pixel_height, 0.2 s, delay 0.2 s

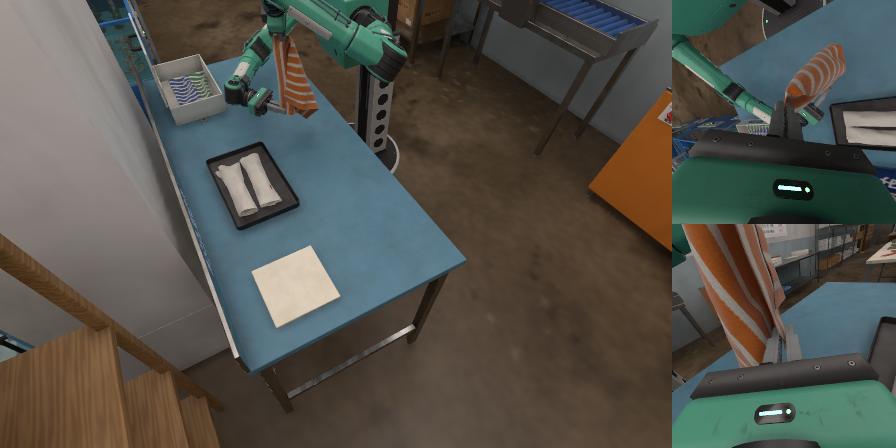R -201 816 1139, 93 11 -36, -36 -1 -93, 7. L -175 558 1159, 1 88 48, -3 48 -88, 3. Base. Camera 967, -1 80 60, 100 1 0

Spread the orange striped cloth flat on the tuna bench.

R283109150500500500501 L282035409500500500503 B500500500
